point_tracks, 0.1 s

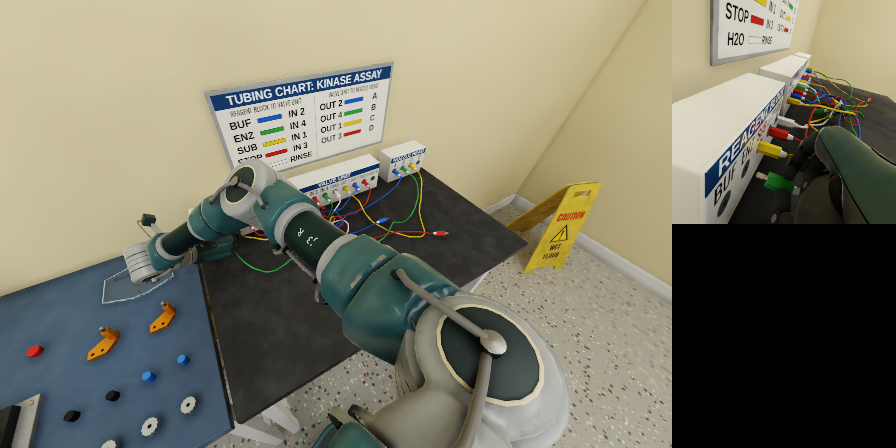R -311 57 723, -1 22 97, 86 -50 12, 1, tips 17 36 106, 19 57 107, 6 45 62, -11 43 55, -22 42 50. Base. Head -49 46. Camera 595, 0 -69 -72
0: (208.0, 235.4, 0.606)
1: (225.1, 244.4, 0.722)
2: (231.6, 240.8, 0.724)
3: (0.017, 0.036, 0.106)
4: (0.019, 0.057, 0.107)
5: (0.006, 0.045, 0.062)
6: (-0.011, 0.043, 0.055)
7: (-0.022, 0.042, 0.050)
base: (0.000, 0.000, 0.000)
head: (-0.858, 0.803)

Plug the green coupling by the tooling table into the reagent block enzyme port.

0: (208.3, 234.8, 0.606)
1: (225.3, 243.8, 0.722)
2: (231.5, 240.3, 0.724)
3: (0.019, 0.045, 0.101)
4: (0.021, 0.048, 0.102)
6: (-0.011, 0.044, 0.054)
7: (-0.022, 0.043, 0.050)
head: (-0.857, 0.803)
